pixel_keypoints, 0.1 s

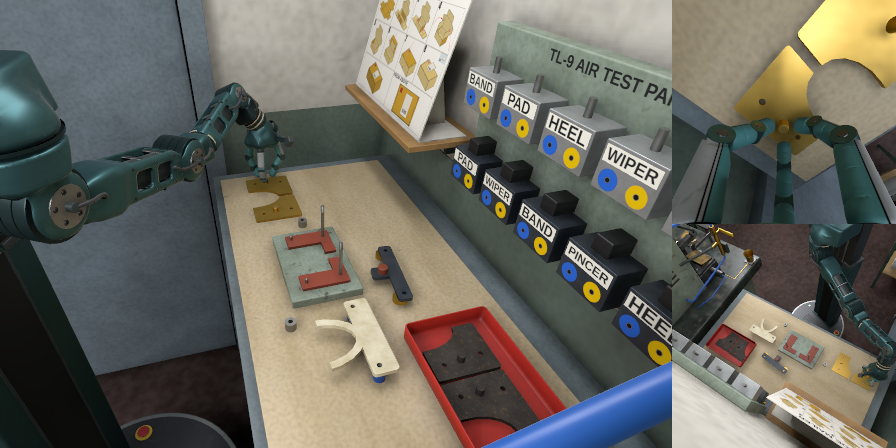R -204 -144 1262, -1 82 57, -85 29 -43, 27, tips 0 -21 152, 19 11 152, -19 11 152. Base. Camera 655, 1 -82 -57

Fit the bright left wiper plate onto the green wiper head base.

R425373506438426507420434505t500500499i500500499m500500500 B500500500
